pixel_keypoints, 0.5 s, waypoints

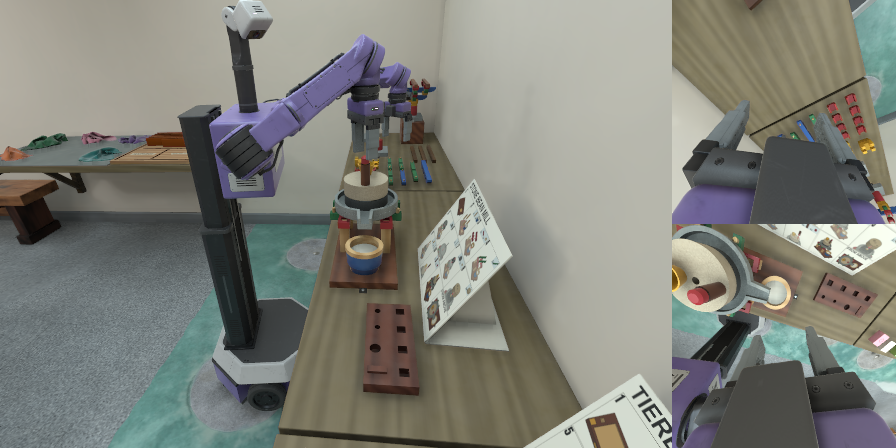R 72 -182 875, 4 88 48, 40 42 -81, 60. L 228 -338 1344, 4 88 47, -66 -33 67, 94. Base. Camera 1434, -4 -88 -47

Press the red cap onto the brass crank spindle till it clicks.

R528315501521385501536397501 L560318500
